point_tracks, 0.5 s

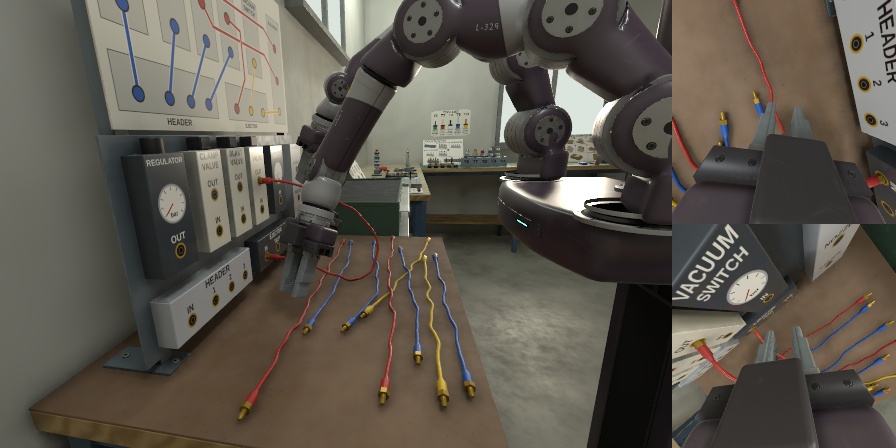R -74 -117 823, -36 84 40, 64 -8 76, 25. L -78 117 602, -28 96 -2, -75 -20 63, 25. Base. Camera 330, -4 -97 -25
0: (321.8, 130.6, 0.776)
1: (298.8, 176.2, 0.806)
2: (311.5, 176.6, 0.840)
10: (310.8, 223.9, 0.605)
11: (284.7, 283.0, 0.616)
12: (301.0, 291.0, 0.588)
base: (0.000, 0.000, 0.000)

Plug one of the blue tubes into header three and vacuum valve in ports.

0: (338.7, 162.9, 0.859)
1: (324.2, 201.5, 0.922)
2: (339.0, 200.7, 0.938)
10: (313.9, 227.4, 0.607)
11: (290.7, 289.8, 0.603)
12: (311.4, 295.1, 0.583)
